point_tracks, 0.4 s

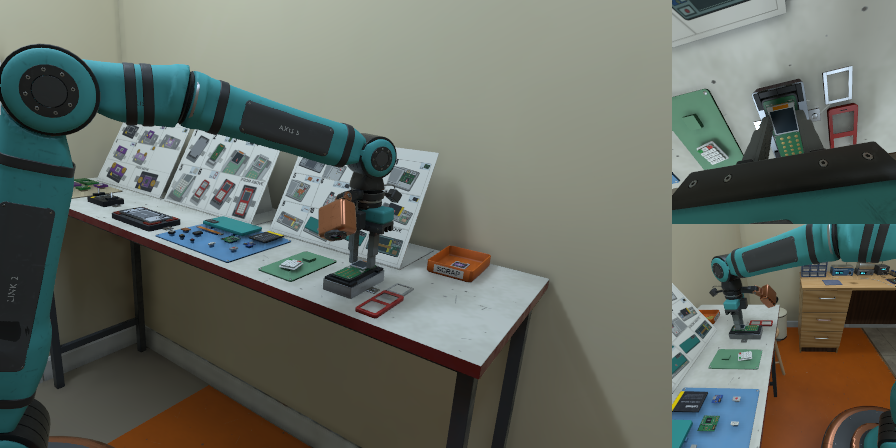R 56 76 992, -6 96 27, 80 21 -56, 34. Base. Camera 392, 6 -96 -27
0: (365.4, 204.3, 0.959)
1: (350.9, 255.4, 1.007)
2: (371.8, 261.7, 0.976)
base: (0.000, 0.000, 0.000)

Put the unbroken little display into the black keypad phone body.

0: (365.3, 205.8, 0.960)
1: (351.9, 257.2, 1.006)
2: (370.5, 262.8, 0.979)
